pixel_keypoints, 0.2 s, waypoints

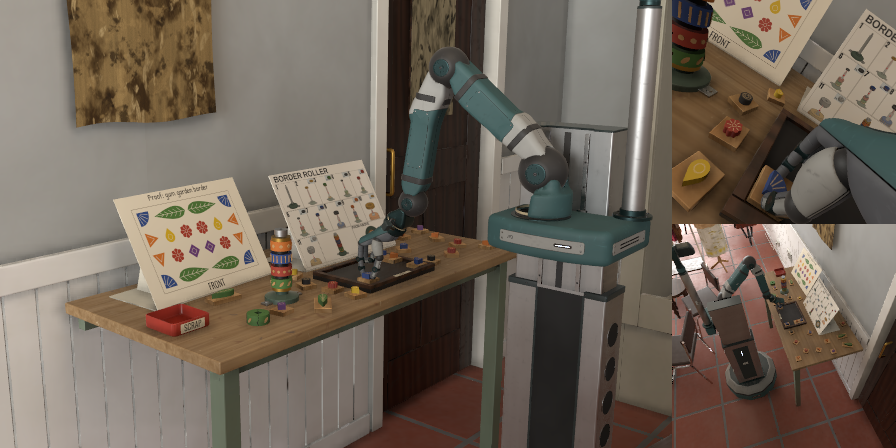R 86 130 2234, -11 99 10, -70 -15 69, 10, tips 15 28 125, 15 63 125, 7 44 68. Base. Camera 674, 0 -97 -23

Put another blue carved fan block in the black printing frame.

R537507498534574501529571497t500503499i500496499m500500501
